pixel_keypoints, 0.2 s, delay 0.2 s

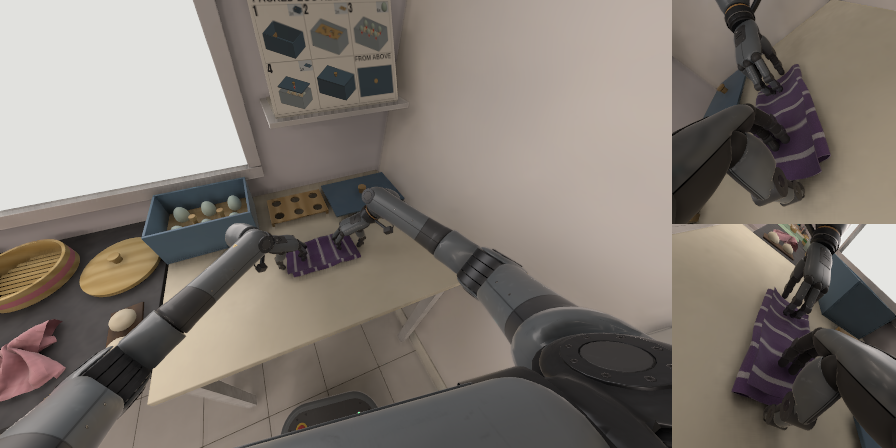R 48 75 824, -3 68 73, -100 4 -7, 54, tips 17 11 124, 27 82 125, 6 82 125, -13 40 66. L -149 129 775, 2 66 75, -82 44 -36, 55, tips 17 -10 124, 27 -82 125, 6 -81 125, -13 -40 66. Base. Camera 1456, 0 -67 -74

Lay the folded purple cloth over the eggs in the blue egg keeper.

R512498506518530504503531506t500505500i500492500m500492500r500500500 L452522511451560514465549504t500494500i500507500m500508500r500500499 B500500500
